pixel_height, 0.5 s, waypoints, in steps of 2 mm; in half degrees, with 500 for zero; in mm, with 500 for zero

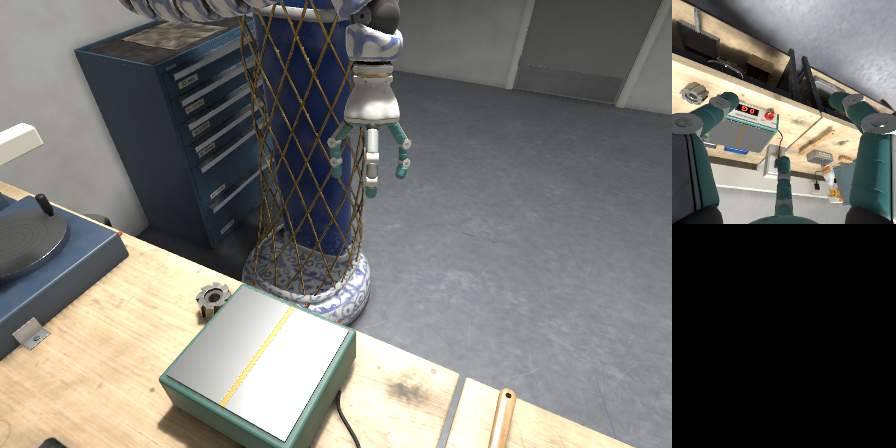R 45 404 577, -3 95 -30, 85 -13 -50, 112, tips 0 -64 146, 55 32 147, -55 32 147. Camera 1528, -2 66 75, 100 3 0

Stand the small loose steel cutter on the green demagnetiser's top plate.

R351188554496503501491t500505501i495497501m505497501
